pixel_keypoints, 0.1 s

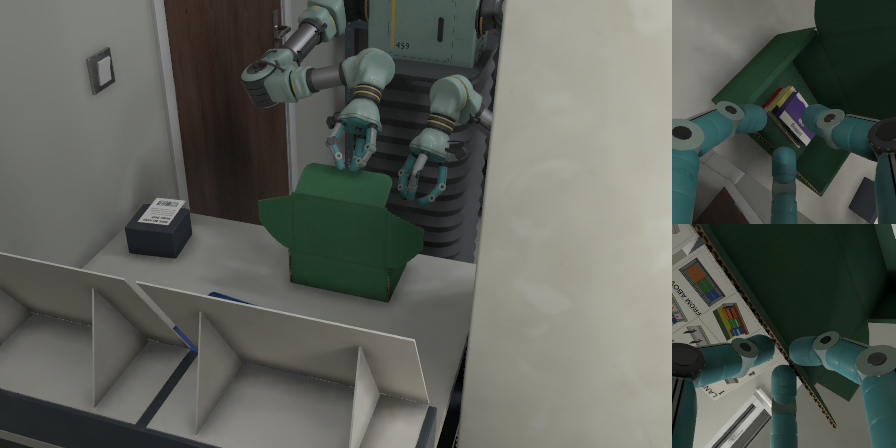R 26 -117 1638, -24 94 -26, 93 30 23, 13, tips 0 -16 144, 11 6 142, -12 7 143. L 169 -62 1709, -36 93 -1, -29 -12 -95, 29, tips 0 23 147, 19 -11 146, -19 -11 146. Base. Camera 1051, -1 -84 -54

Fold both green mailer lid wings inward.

R525324502501396503523407505t500493503i509505504m492505504 L597356479574432484584438485t500501500i500500500m500500500
